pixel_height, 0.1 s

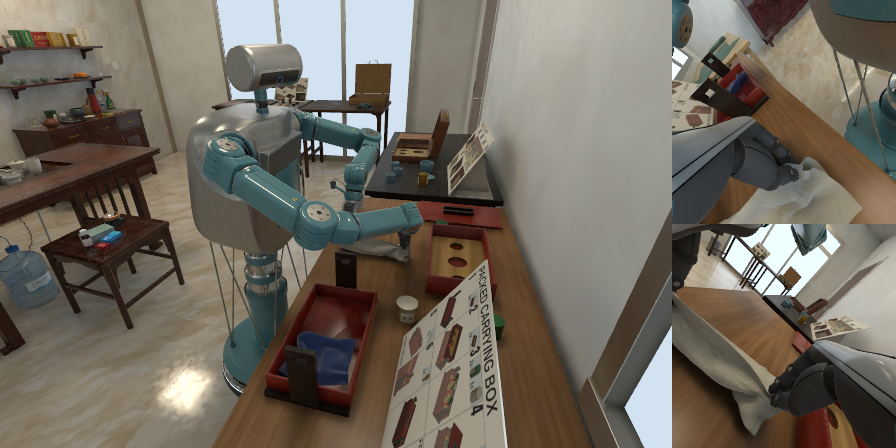R 213 603 986, 5 98 19, 28 -20 94, 0, tips 14 38 125, 24 46 124, 5 50 126. L 23 603 1032, 5 98 21, 27 -21 94, 0, tips 16 -39 125, 23 -50 125, 4 -47 125. Base. Camera 664, -1 47 88, 100 3 0

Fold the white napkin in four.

R402254041510500497500t503520492i495489495m500492496 L343247042509500497501t501478491i496512495m501506496
